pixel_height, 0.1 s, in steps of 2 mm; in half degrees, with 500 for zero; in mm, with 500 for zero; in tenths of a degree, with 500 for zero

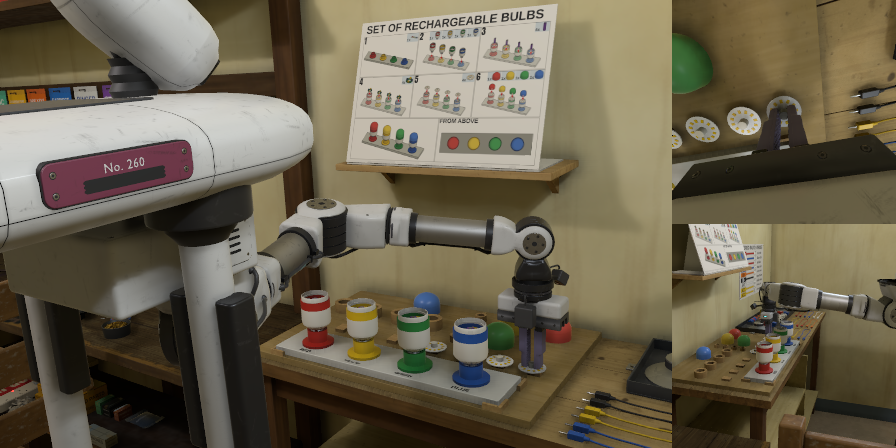R 313 538 1116, 0 100 0, 81 0 -59, 12. Base. Camera 1378, -2 23 97, 100 6 0

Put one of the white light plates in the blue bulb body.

R531356423500500500497 B500500500
